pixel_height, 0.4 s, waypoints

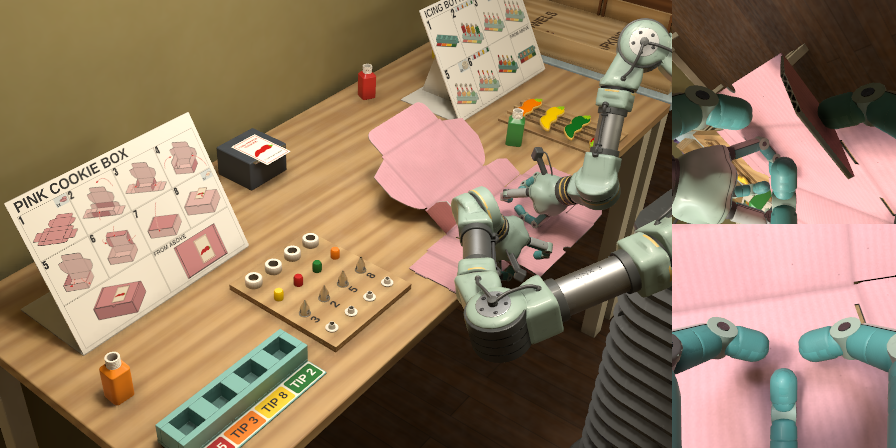R 397 1088 1583, -52 58 62, 85 41 33, 22, tips 0 -19 133, 17 9 132, -16 9 133. L 384 1079 1374, 54 74 41, -56 67 -49, 45, tips 0 31 133, 26 -15 133, -26 -15 132. Base. Camera 1123, 1 59 81, 100 -1 0

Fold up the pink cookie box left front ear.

R512203028501500501511t500500501i500501500m483506505 L538238057490500512499t500499499i500500500m500500500 B500500500
